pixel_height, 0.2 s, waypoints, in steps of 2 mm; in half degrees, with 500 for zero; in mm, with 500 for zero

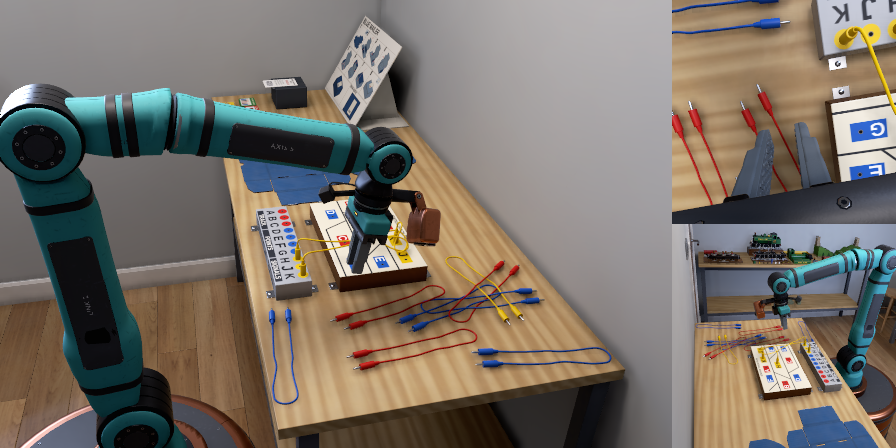R 43 694 1030, -20 98 -6, -27 0 96, 22. Camera 1604, 0 51 86, 100 -1 0

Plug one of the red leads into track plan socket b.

R360277444496483511500
